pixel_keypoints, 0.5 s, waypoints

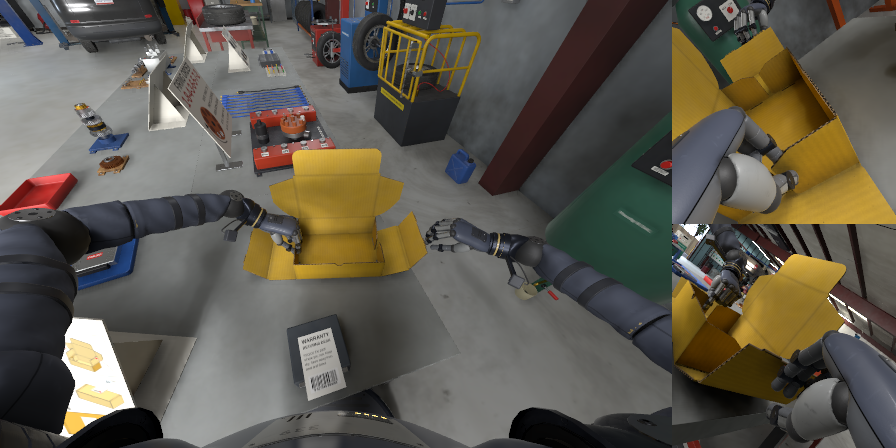R 279 57 650, -60 27 76, -67 -68 -29, 12, tips 15 33 125, 21 61 126, 4 61 125, -13 61 122, -28 63 109. L -123 80 681, 25 74 63, -97 20 15, 0, tips 16 -43 122, 16 -53 125, 7 -45 63, -10 -43 56, -22 -41 51. Base. Head 0 49. Camera 1415, 0 -66 -75

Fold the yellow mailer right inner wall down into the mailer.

R629510511590533509583520504t500497500i500503500m500502500r500503500l500502500 L444497513456541510462540510t506464477i510541471m500500500r500500500l500500500 B500500500
